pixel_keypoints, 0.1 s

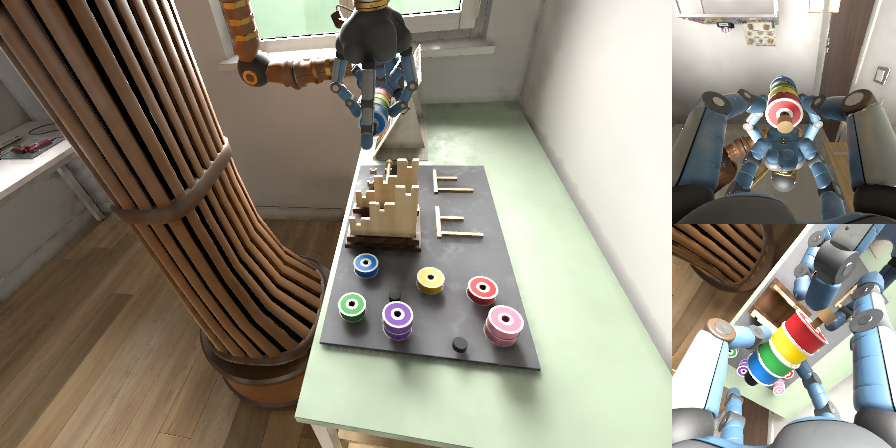R 80 -235 653, 12 67 73, 97 7 -23, 52, tips 0 -36 178, 123 0 175, 0 35 178, -122 0 175. L 95 -291 710, -18 65 -74, 76 56 31, 73, tips 0 47 179, 46 0 179, 0 -46 179, -46 0 179. Base. Camera 602, -11 -74 -66

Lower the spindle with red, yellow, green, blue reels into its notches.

R536232499524327497551327502t500511495i507500496m500484494r494500496 L545278500557326502525279499t500503500i504500500m500496500r496500500 B500500500
